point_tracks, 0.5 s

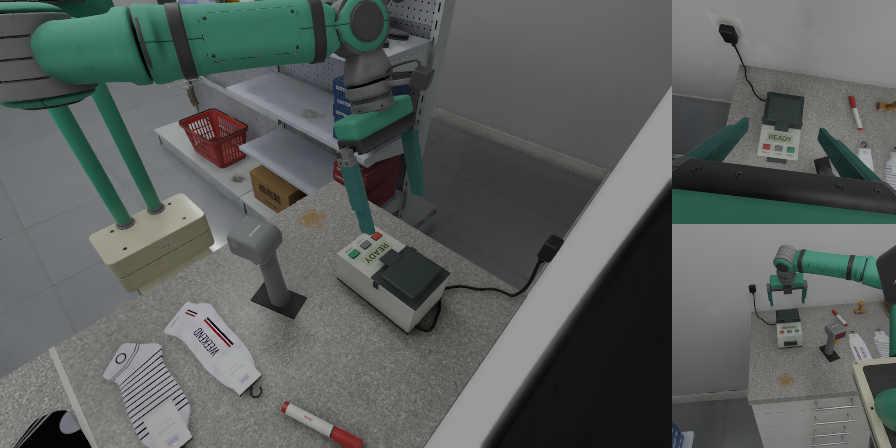R 98 -30 573, 26 85 45, -70 49 -52, 128. Camera 600, 1 -72 -69
0: (378.2, 136.6, 0.519)
1: (417.8, 186.2, 0.611)
2: (364.0, 226.6, 0.535)

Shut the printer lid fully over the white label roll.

done
